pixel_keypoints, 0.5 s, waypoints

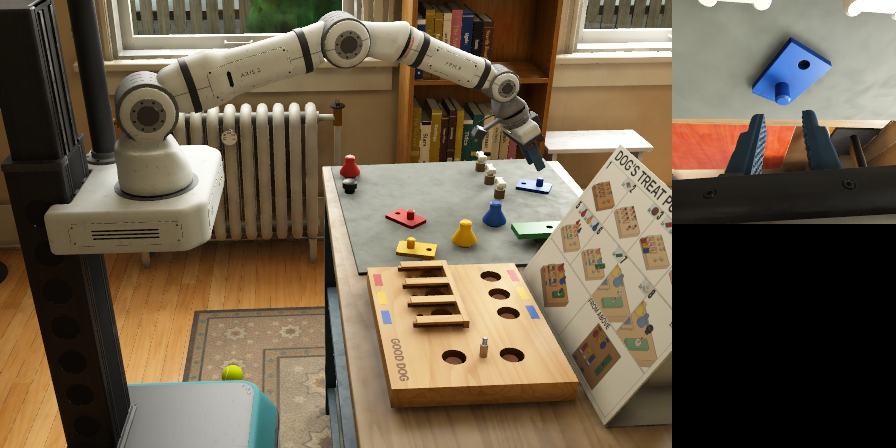R 458 -143 1779, 48 71 52, -27 -44 86, 31. Base. Camera 751, 0 -89 -45

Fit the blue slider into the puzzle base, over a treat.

R682368512706434511694422511 B500500500
